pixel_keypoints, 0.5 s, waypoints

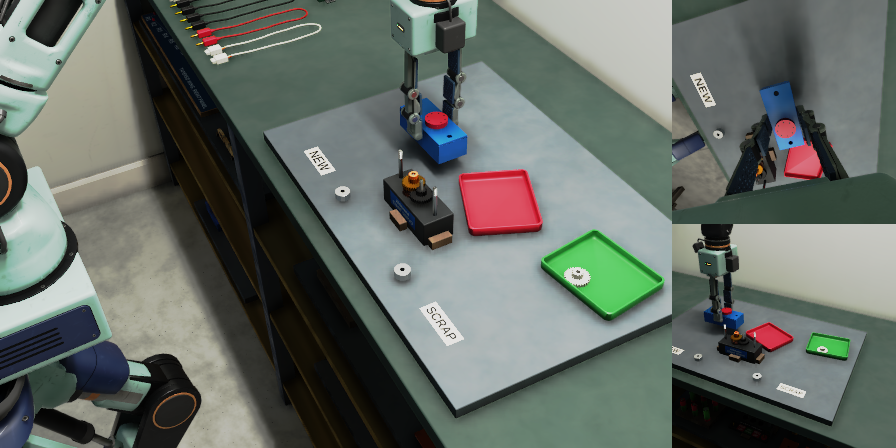R 134 -148 1161, 7 74 67, 90 -34 29, 43. Base. Camera 761, -7 -74 -67

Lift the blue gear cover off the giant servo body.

R595254517570377515618352518 B500500500
